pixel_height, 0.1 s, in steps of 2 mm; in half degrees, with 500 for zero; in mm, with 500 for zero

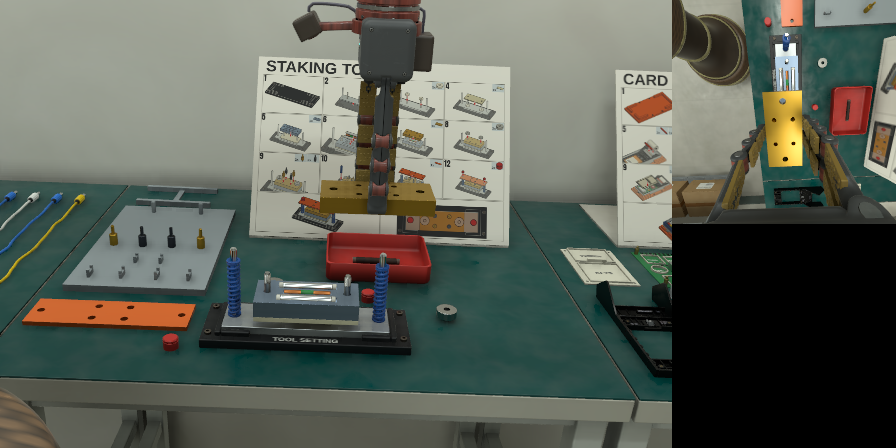R 54 244 694, 0 100 1, 1 -1 100, 55. Camera 1246, 2 39 92, 100 -4 0

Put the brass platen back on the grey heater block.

R332193493500500501489
